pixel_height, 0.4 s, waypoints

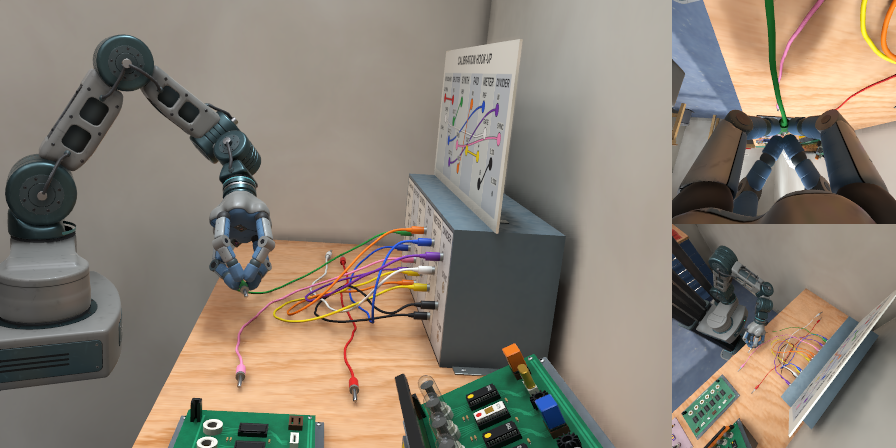R -131 337 1000, 16 66 -73, 80 -52 -30, 8, tips 0 -18 156, 19 0 156, 0 9 153, -12 0 153. Base. Camera 447, 1 23 97, 100 -6 0

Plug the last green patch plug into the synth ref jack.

R277245147500458500492t500507497i489500495m500498499r503500499 B500500500
